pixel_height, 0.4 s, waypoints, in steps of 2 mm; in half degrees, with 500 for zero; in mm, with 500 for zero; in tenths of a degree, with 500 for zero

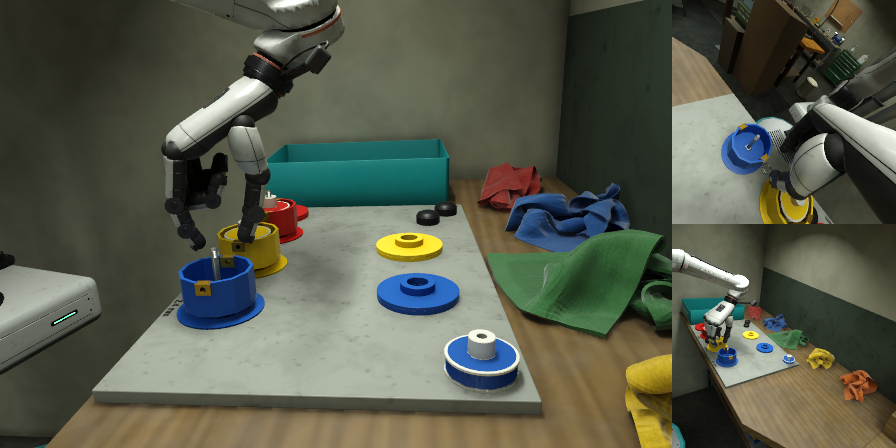R -158 205 636, 0 100 -1, -96 0 -28, 22, tips 21 37 177, 21 97 178, 9 62 105, -14 57 93, -30 55 84. Base. Camera 1095, -2 30 95, 100 5 0

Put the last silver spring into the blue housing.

R225266420501504500499t500500500i501500500m500500500r500500499l500500500 B500500500
